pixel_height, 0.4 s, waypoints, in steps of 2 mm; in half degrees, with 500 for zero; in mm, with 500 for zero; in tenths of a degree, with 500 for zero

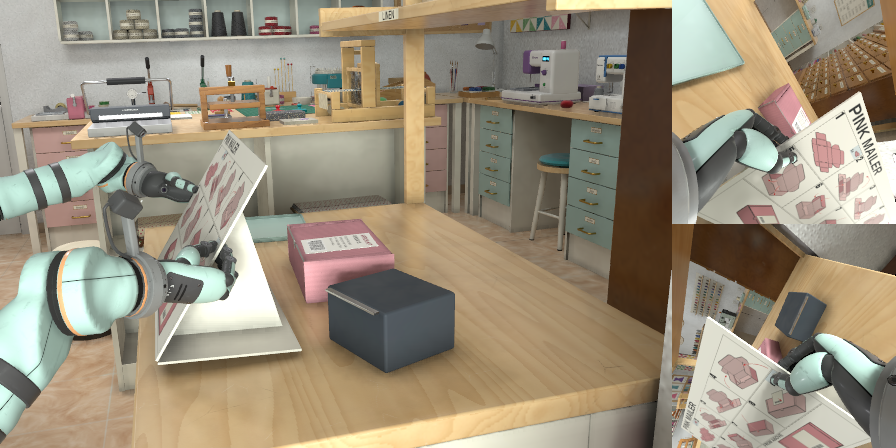R -146 219 717, 4 -13 99, 84 54 4, 0, tips 14 35 104, 18 44 105, 4 44 105. L -237 218 1056, 58 -8 -81, -70 -55 -45, 0, tips 12 -34 104, 18 -43 105, 2 -43 105. Base. Camera 1142, -1 26 97, 100 3 0

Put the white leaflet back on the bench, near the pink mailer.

R215259456500500500500t505530482i499480489m500487492 L198197456500500500500t503470483i498524486m503512493
